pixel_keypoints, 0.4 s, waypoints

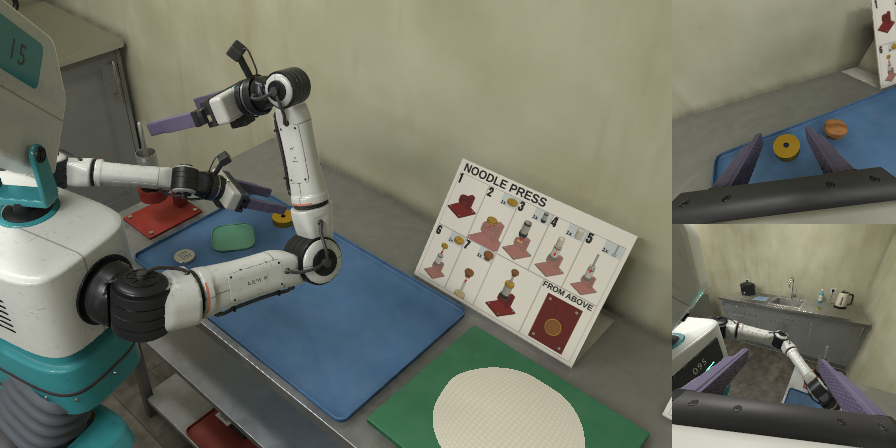R -296 -205 1266, -83 9 55, 45 -46 76, 128. L -162 -60 1740, 74 16 65, 50 52 -69, 78. Base. Camera 1880, 0 -80 -60

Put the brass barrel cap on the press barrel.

R390319500 L407476526453501525437473524 B500500500
